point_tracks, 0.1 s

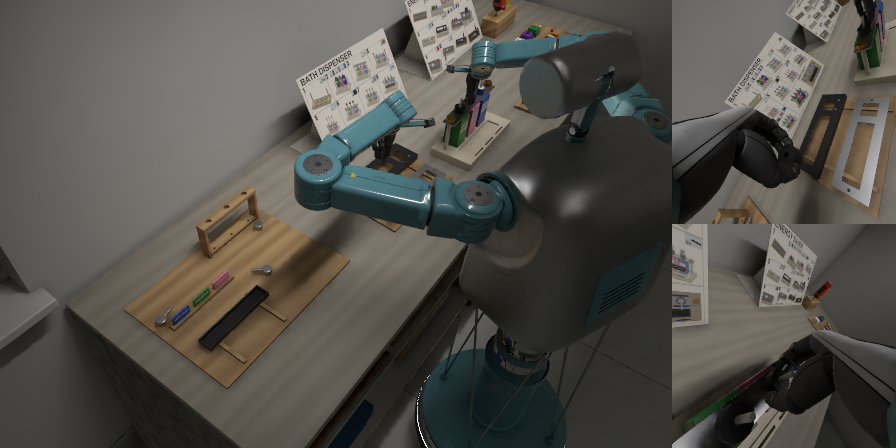R 420 -398 1758, 0 70 72, 28 -69 67, 34, tips 14 22 124, 24 71 126, 6 71 125. L 117 -190 1460, 0 70 72, 31 68 -66, 25, tips 15 -28 123, 23 -68 125, 6 -68 124. Base. Camera 1139, 1 -70 -72
0: (476.5, 60.7, 1.672)
1: (468.6, 100.2, 1.740)
2: (470.7, 90.9, 1.777)
3: (0.014, 0.022, 0.124)
4: (0.024, 0.071, 0.126)
5: (0.006, 0.071, 0.125)
10: (383.3, 110.8, 1.374)
11: (383.5, 155.0, 1.445)
12: (377.2, 144.6, 1.475)
13: (0.015, -0.028, 0.123)
14: (0.023, -0.068, 0.125)
15: (0.006, -0.068, 0.124)
base: (0.000, 0.000, 0.000)

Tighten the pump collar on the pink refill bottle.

0: (477.0, 61.0, 1.673)
1: (473.2, 100.8, 1.739)
2: (466.6, 91.0, 1.778)
3: (0.014, 0.021, 0.124)
4: (0.024, 0.072, 0.126)
5: (0.005, 0.072, 0.125)
10: (383.2, 110.8, 1.374)
11: (382.3, 153.2, 1.450)
12: (378.1, 146.3, 1.470)
13: (0.016, -0.043, 0.119)
14: (0.022, -0.061, 0.123)
15: (0.006, -0.061, 0.122)
